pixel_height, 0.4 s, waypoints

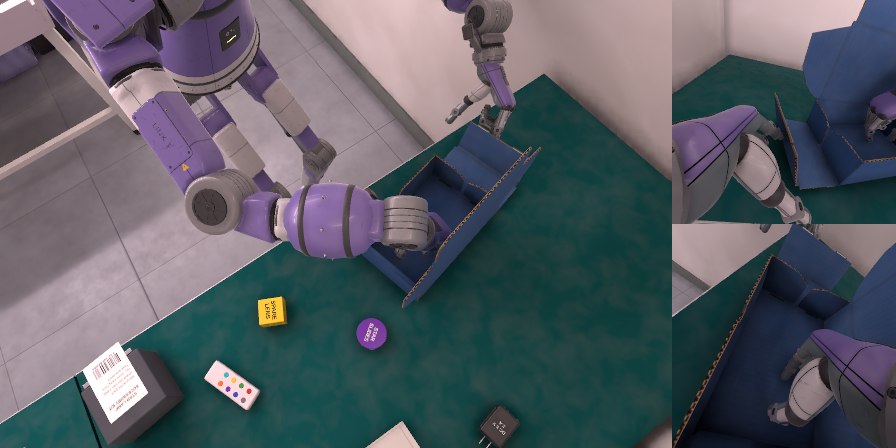R 66 805 273, -25 95 -17, 80 30 52, 22, tips 15 21 125, 15 73 125, 6 43 74, -10 40 66. L 207 778 515, -50 71 -50, -75 -6 66, 66, tips 15 8 124, 21 -102 125, 7 -44 74, -10 -40 66. Base. Camera 830, -10 92 38, 99 10 0

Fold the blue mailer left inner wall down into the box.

R410249015499500501514t500499500i497528498m500500500r500500500 L457142061504474483499t500499500i495496497m500500500r500500500 B500500500
